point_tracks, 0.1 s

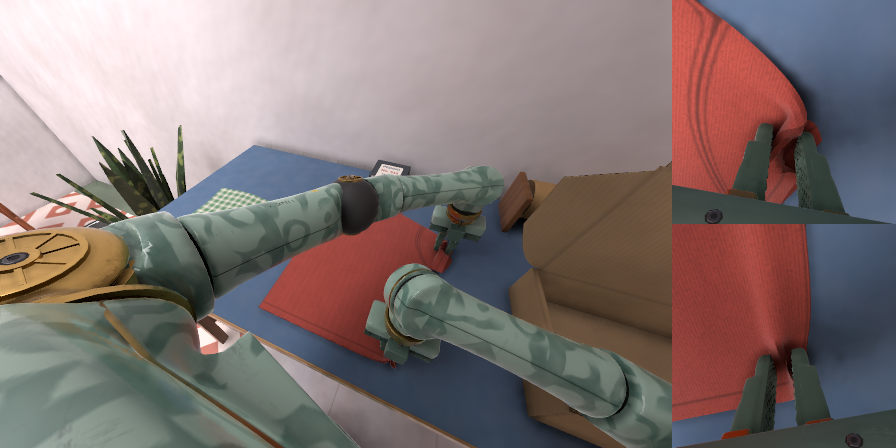R 107 241 440, 0 69 72, 92 29 -27, 14. L 292 64 612, 1 69 72, 92 28 -28, 20. Base. Head 39 46. Camera 1298, 0 -70 -72
0: (403.5, 323.5, 0.353)
1: (381.2, 341.9, 0.445)
2: (398.4, 349.7, 0.435)
10: (459.2, 214.9, 0.525)
11: (449.8, 248.8, 0.606)
12: (434.5, 244.3, 0.617)
base: (0.000, 0.000, 0.000)
head: (0.678, 0.801)

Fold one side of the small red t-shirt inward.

0: (401.1, 323.2, 0.356)
1: (380.0, 341.8, 0.448)
2: (395.8, 349.0, 0.439)
10: (456.4, 215.4, 0.529)
11: (446.9, 248.8, 0.610)
12: (432.8, 244.7, 0.621)
